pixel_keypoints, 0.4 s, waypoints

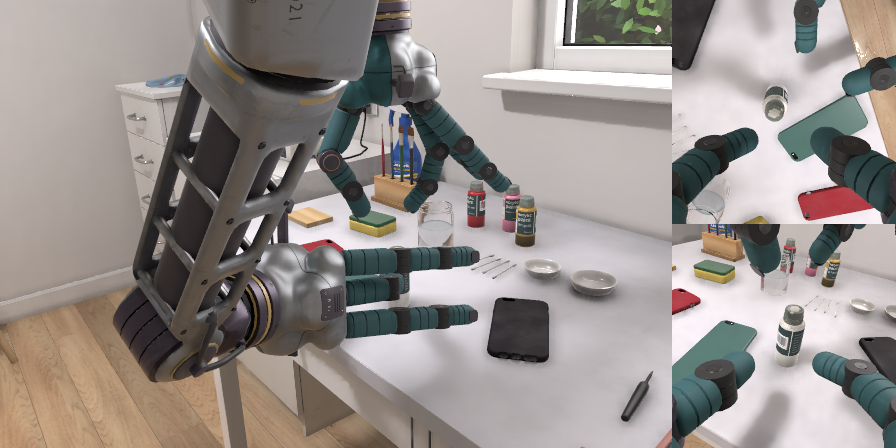R 30 76 828, 52 -5 85, 86 0 -52, 56, tips 0 -43 232, 37 164 207, 0 41 235, -37 159 211. L 76 -40 874, 7 94 33, -98 12 -14, 50, tips 0 41 232, 37 -162 209, 0 -38 235, -37 -162 209. Camera 440, -6 -94 -34

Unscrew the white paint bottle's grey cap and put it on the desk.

R490611532510589528559593527t500500501i500500500m500500500r500505496 L553369513541490514570484510t500486496i500500500m500520494r500500500
